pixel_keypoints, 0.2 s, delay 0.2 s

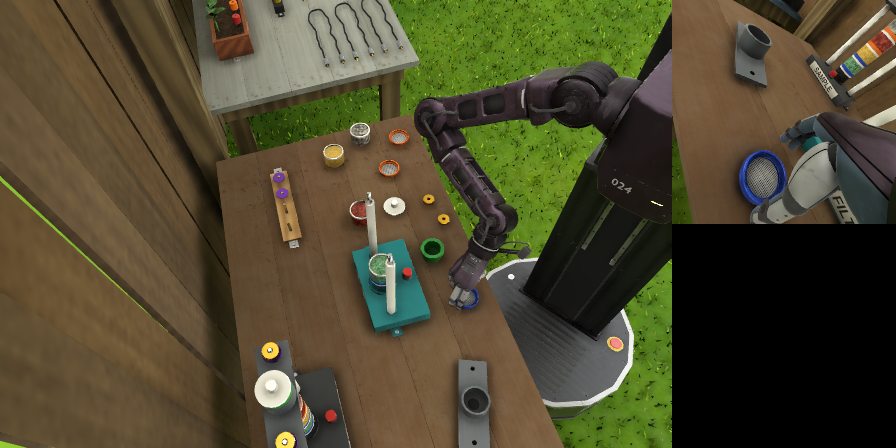R 304 157 1131, 10 55 83, -67 65 -35, 72, tips 12 -3 104, 20 82 106, 5 82 105, -8 33 56, -18 33 50. Base. Camera 1099, -10 -54 -83

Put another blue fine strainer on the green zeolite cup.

R635569516t500499500i500500500m500500500r500500500l500500500
